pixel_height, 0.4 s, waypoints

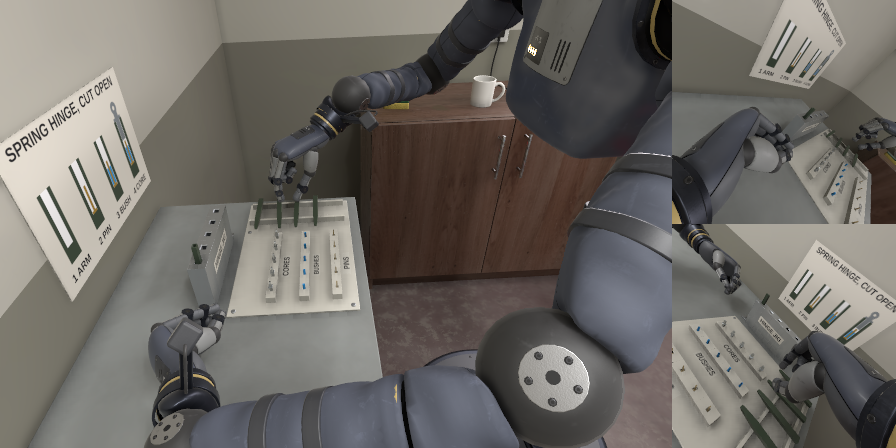R -103 413 680, -22 95 -21, -84 -29 -46, 7, tips 15 31 124, 15 63 126, 6 44 74, -10 40 66, -22 39 59. L -184 433 396, 31 34 89, 94 0 -33, 0, tips 15 -41 123, 21 -51 125, 4 -49 125, -12 -51 122, -28 -53 110. Base. Camera 499, -2 58 81, 100 3 0

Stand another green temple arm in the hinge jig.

R306183077473529469500t500500500i500500500m500500500r500500500l500500500 L213314066t501498499i500503499m500500499r500500500l500500500 B500500500
